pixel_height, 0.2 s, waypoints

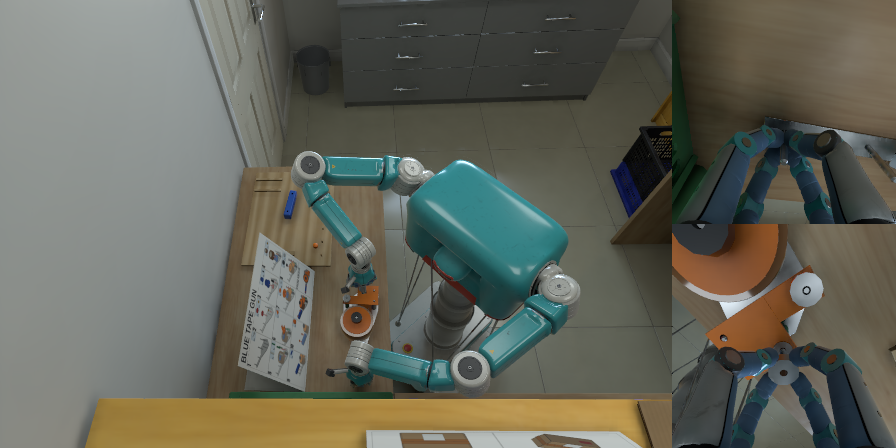R 12 1380 670, 1 100 0, -16 0 99, 19, tips 0 -16 123, 16 0 123, 0 17 123, -17 0 122. L -1 1451 382, 0 100 0, -79 0 61, 1, tips 0 8 123, 8 0 123, 0 -6 123, -6 0 123. Camera 1476, -4 83 55, 100 5 0

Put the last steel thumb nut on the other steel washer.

R361284091500500500485t500514493i480500489m500480490r517500490 L359377025500500500499t500489494i484496490m497512493r512497493
